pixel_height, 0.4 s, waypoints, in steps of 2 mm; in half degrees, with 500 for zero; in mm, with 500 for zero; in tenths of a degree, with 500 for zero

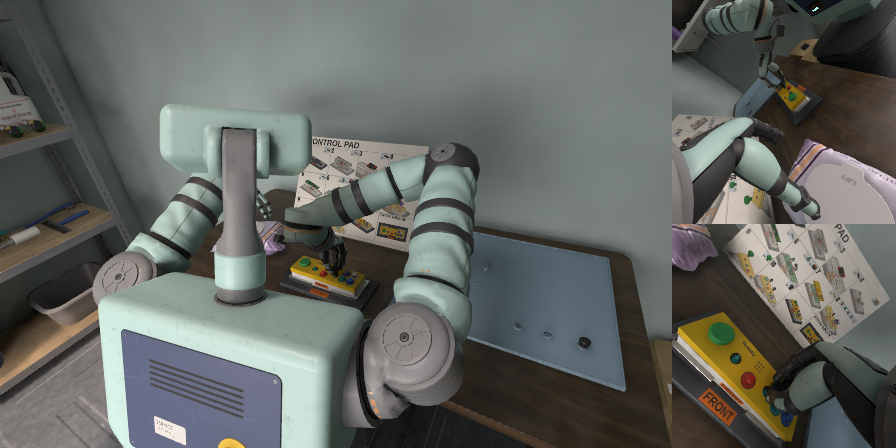R -51 518 651, 3 100 -4, 51 2 86, 12, tips 13 25 104, 18 50 105, 3 49 106. L -285 464 864, 0 100 0, -88 0 47, 81, tips 13 10 103, 18 -89 104, 3 -90 105. Base. Camera 1342, -5 52 85, 100 9 0

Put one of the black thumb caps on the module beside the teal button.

R334268410500500500488t500506499i500496499m501496498 L253212439499500500500 B500500500
